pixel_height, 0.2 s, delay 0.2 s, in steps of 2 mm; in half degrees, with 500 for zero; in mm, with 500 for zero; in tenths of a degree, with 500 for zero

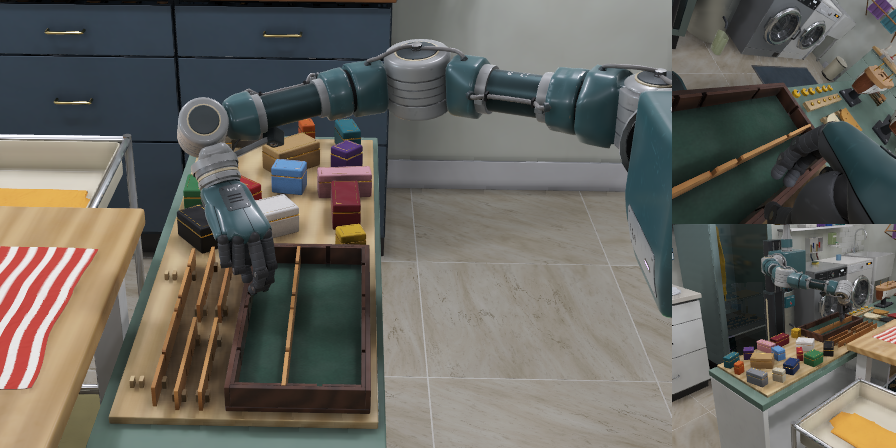R -111 754 1240, 3 100 -9, 50 -10 -86, 21, tips 15 29 124, 23 65 125, 6 65 125, -10 40 65, -21 39 59. Base. Camera 1647, 0 47 88, 100 -1 0

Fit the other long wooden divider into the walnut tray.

R226281446500580500501t500499500i500500500m500500500r500500501l501500500 B500500500
